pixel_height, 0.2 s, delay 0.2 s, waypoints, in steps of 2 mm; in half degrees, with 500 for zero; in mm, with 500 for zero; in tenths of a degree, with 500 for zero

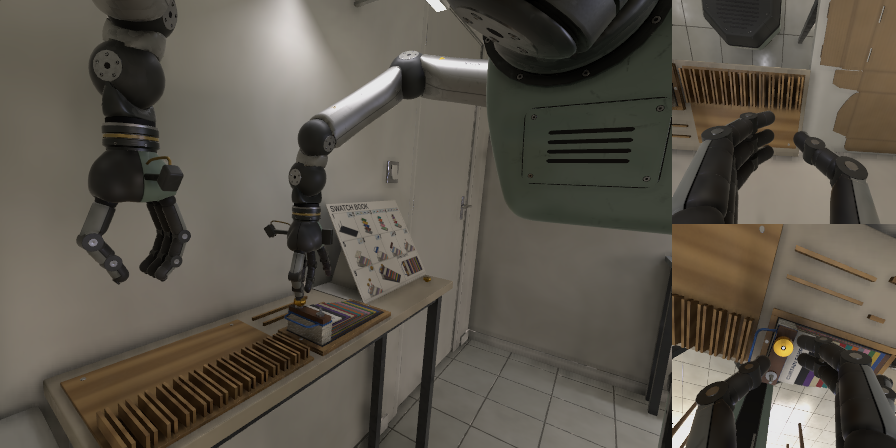R -58 238 684, 0 100 -1, 27 1 96, 30, tips 0 -25 145, 23 23 146, 0 23 147, -23 102 129. L -248 126 416, 1 100 0, -63 0 -78, 21, tips 0 20 144, 23 -19 147, 0 -19 147, -23 -18 146. Base. Camera 1166, 1 14 99, 100 -5 0

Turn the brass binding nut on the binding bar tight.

R303291459500445500501t500499500i500501500m500501499r500500500 L136266520501500499501t500500500i500500500m500500500r500500500 B500500500
